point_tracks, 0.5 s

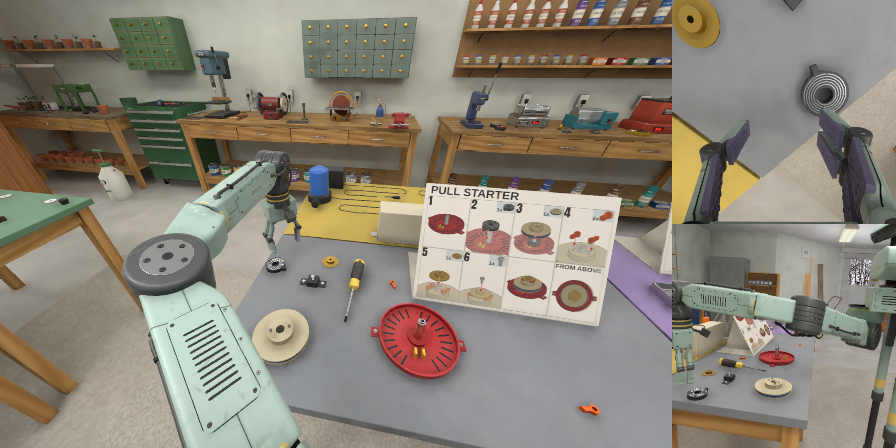R -160 54 741, 0 84 55, -82 32 -47, 74. Base. Camera 511, 0 -83 -55
0: (278.6, 206.7, 0.675)
1: (297.3, 235.1, 0.764)
2: (269.5, 245.7, 0.719)
base: (0.000, 0.000, 0.000)

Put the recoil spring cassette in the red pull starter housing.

0: (269.1, 215.4, 0.643)
1: (289.6, 244.1, 0.731)
2: (260.1, 255.8, 0.686)
